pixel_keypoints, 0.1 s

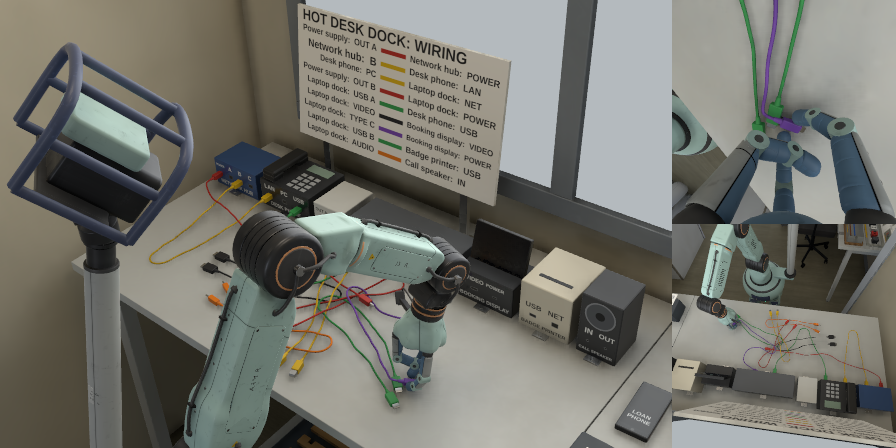R 130 280 1589, -19 84 51, 97 23 -1, 29, tips 0 28 102, 17 10 147, -17 10 147. Base. Camera 1179, -7 -81 -58

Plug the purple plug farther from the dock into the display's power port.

R580649499553722500583730500i500500500m499500500 B500500500
